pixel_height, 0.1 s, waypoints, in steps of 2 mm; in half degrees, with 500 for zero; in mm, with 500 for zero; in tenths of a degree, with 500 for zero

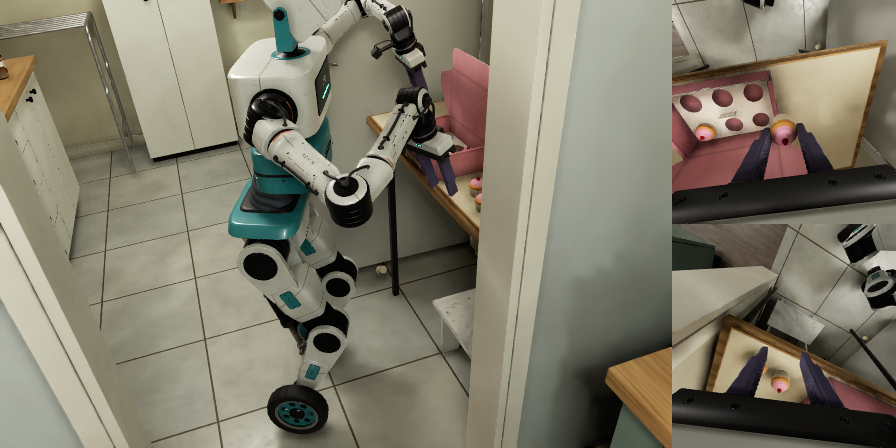R 201 724 1215, 29 94 15, -59 5 81, 55. L 206 655 1645, 30 94 17, -30 -8 95, 43. Base. Camera 1679, -5 56 83, 100 9 0

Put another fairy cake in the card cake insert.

R454172483499486499500 L422108498499505501499 B500500500
